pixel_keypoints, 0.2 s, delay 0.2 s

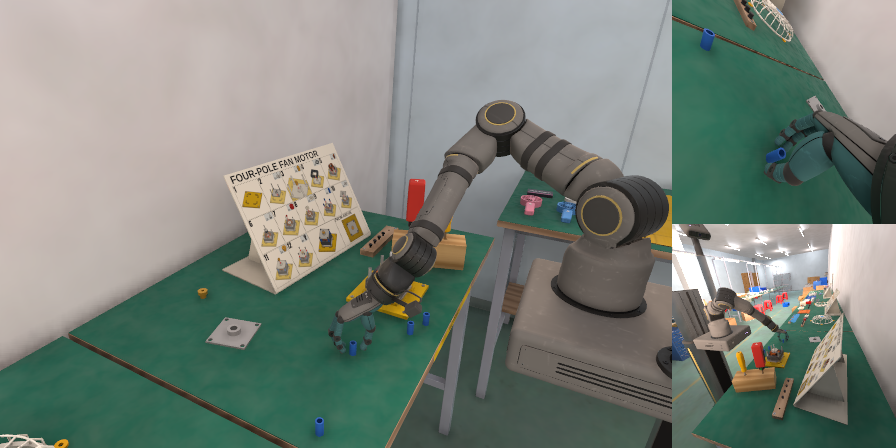R 32 233 860, -1 92 39, -100 0 -2, 27, tips 13 20 104, 20 59 105, 5 59 105. Base. Camera 577, 1 -92 -40

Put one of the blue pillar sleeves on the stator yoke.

R517599500525678500506679500t500504500i500494500m500494500
